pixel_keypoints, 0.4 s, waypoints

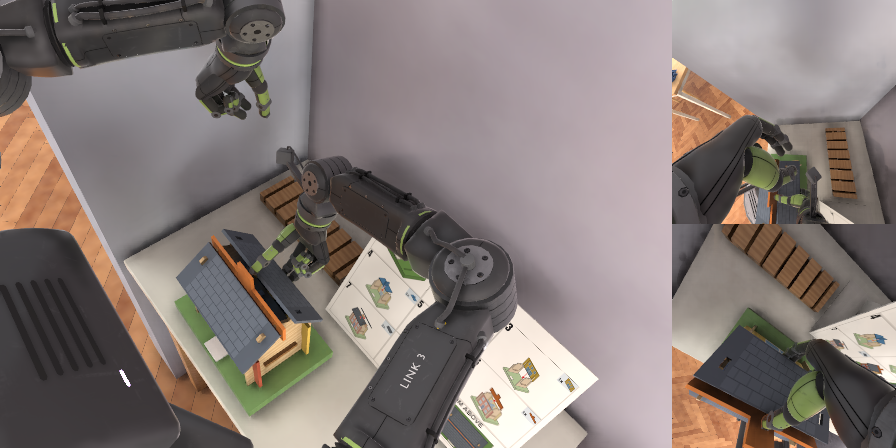R -111 84 923, -68 72 14, 40 21 89, 90, tips 15 -5 124, 24 99 125, 7 99 125, -10 43 56, -22 42 51. L -124 -171 780, 29 51 81, 89 18 -42, 21, tips 15 -29 125, 24 -65 125, 7 -65 125, -10 -40 66, -22 -39 59. Base. Camera 1744, 7 -58 -81

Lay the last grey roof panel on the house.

R485497505421560496452575503t500494499i500506499m500506500r500497505l501498506 L378232500t500500500i500500500r500500500l500500500
